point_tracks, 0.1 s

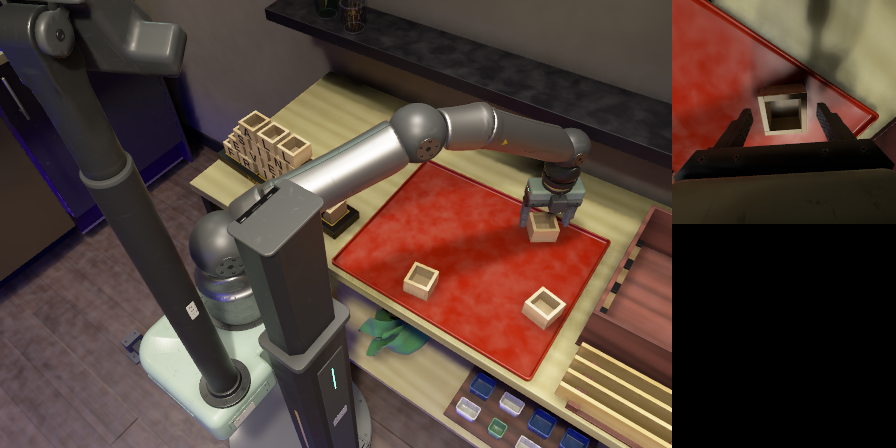R 479 -7 1228, 7 64 76, 100 -1 -8, 84. Base. Camera 1795, -7 -64 -76
0: (556.0, 183.2, 1.137)
1: (520.1, 220.1, 1.233)
2: (566.9, 219.4, 1.224)
base: (0.000, 0.000, 0.000)

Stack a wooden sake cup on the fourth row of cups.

0: (554.8, 186.4, 1.145)
1: (519.3, 222.9, 1.240)
2: (565.8, 222.2, 1.232)
